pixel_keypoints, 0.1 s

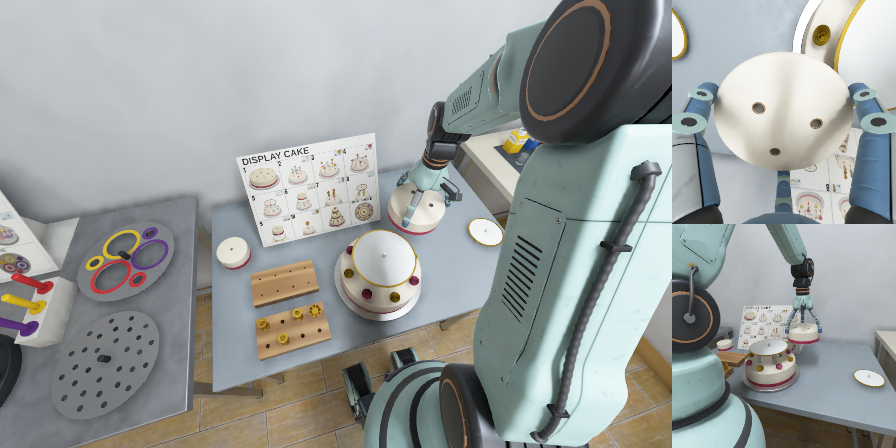R 228 -60 707, 0 56 83, -100 -3 2, 142, tips 0 -83 145, 71 41 146, -70 40 146. Base. Camera 746, 0 -57 -82

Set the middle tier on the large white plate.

R586430441603478450545477447t500511503i485491505m516492505 B500500500
